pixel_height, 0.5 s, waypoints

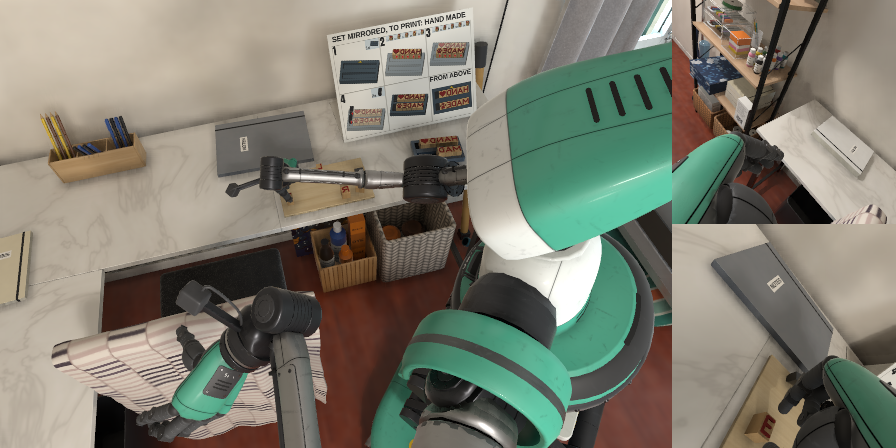R -177 925 765, 21 98 5, -24 0 97, 17, tips 15 24 124, 15 70 126, 6 43 74, -10 40 66, -22 39 60. L -259 603 189, -72 60 36, 28 -22 93, 96, tips 15 12 123, 21 -106 124, 4 -106 125, -13 -107 122, -28 -104 102. Base. Camera 981, -4 81 58, 100 5 0

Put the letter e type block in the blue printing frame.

R288195034500500500501t500501500i500499500m500500500r500500499l500500500 L165374378 B500500501
